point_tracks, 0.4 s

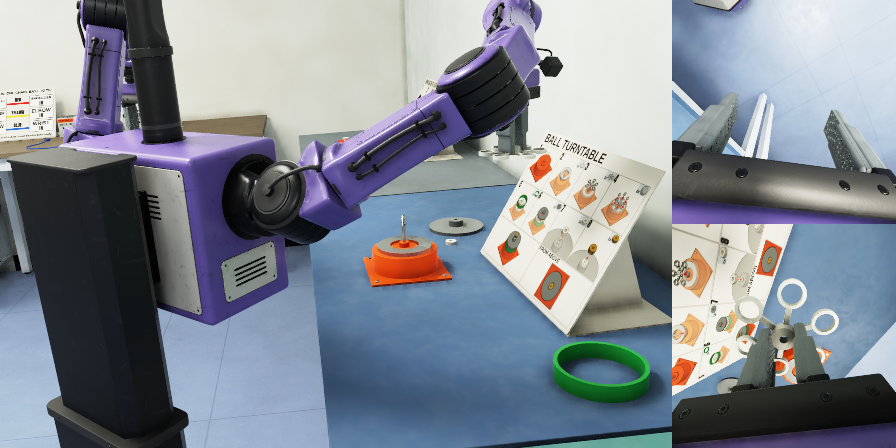R 304 -139 1142, 8 95 29, -76 24 -60, 23. L -444 -214 1560, 7 95 30, -78 -13 61, 94. Base. Camera 1385, -7 -95 -30
0: (511.0, 71.5, 1.107)
1: (518.7, 140.3, 1.155)
2: (503.6, 144.6, 1.129)
10: (138.6, 80.8, 1.524)
11: (132.2, 131.3, 1.594)
12: (161.8, 133.7, 1.525)
base: (0.000, 0.000, 0.000)

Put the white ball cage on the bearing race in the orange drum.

0: (458.4, 90.7, 1.201)
1: (463.4, 154.7, 1.242)
2: (455.4, 156.5, 1.232)
10: (138.5, 80.7, 1.524)
11: (132.2, 131.3, 1.594)
12: (161.8, 133.6, 1.525)
